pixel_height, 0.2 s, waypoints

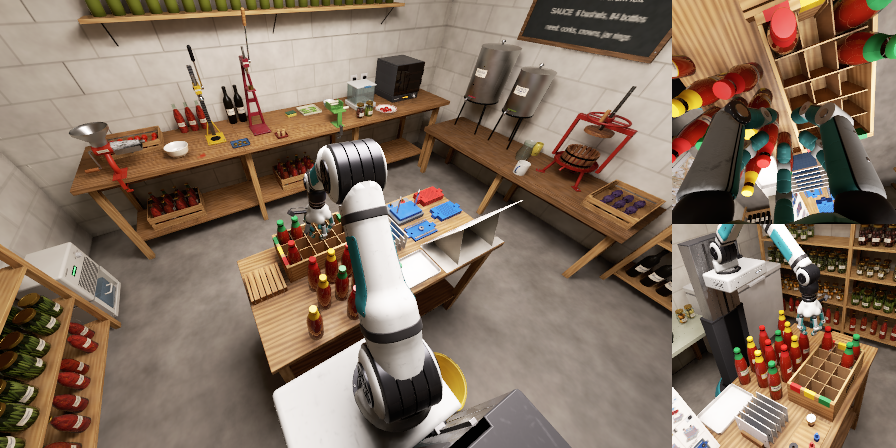R -71 737 675, -2 100 1, 70 0 72, 39, tips 0 -28 146, 26 -8 147, 16 22 147, -16 22 147, -27 -9 146. Base. Camera 1010, 0 72 70, 100 0 0

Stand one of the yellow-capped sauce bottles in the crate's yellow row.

R330244253498500498500t500501500i500500500m499499499r500501500l499500500
